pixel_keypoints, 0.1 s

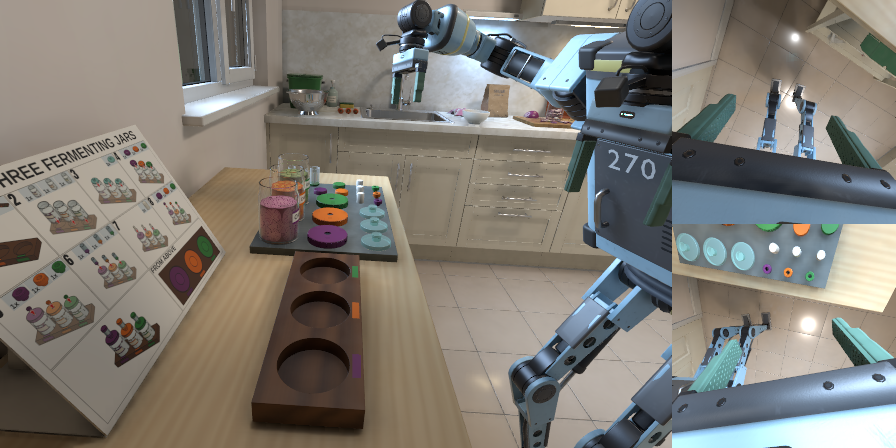R 196 -351 1030, -7 97 24, -34 -25 91, 110. L 364 -34 486, -5 91 41, -23 -41 88, 110. Base. Camera 396, 5 -91 -41

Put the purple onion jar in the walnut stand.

R567261513577324508551330505 L808320500 B500500500
